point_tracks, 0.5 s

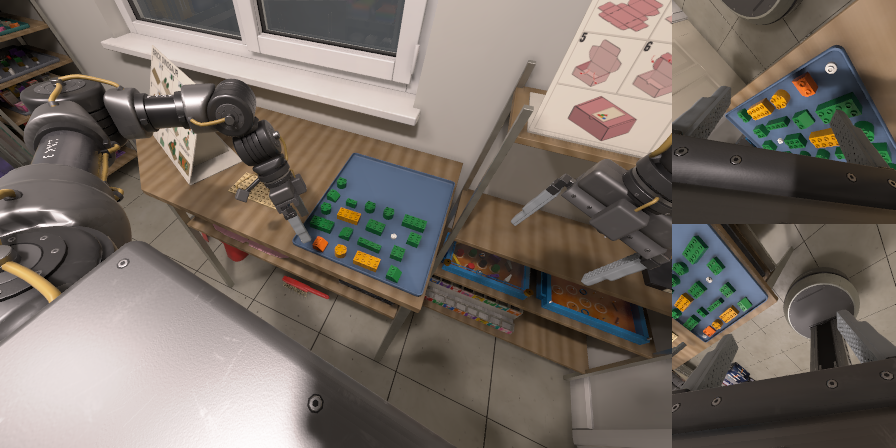R 325 32 399, -21 55 81, 64 71 -31, 110. L -77 -2 646, 38 76 53, -14 -52 85, 110. Camera 621, 0 -61 -79
0: (647.5, 193.2, 0.302)
1: (517.3, 214.2, 0.419)
2: (595.6, 278.6, 0.379)
10: (278.5, 180.0, 0.583)
11: (302.1, 209.4, 0.701)
12: (304.1, 237.4, 0.591)

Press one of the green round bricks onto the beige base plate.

0: (648.2, 193.6, 0.301)
1: (517.6, 214.5, 0.419)
2: (596.1, 278.9, 0.378)
10: (298.4, 173.1, 0.577)
11: (317.3, 199.1, 0.702)
12: (305.3, 234.2, 0.609)
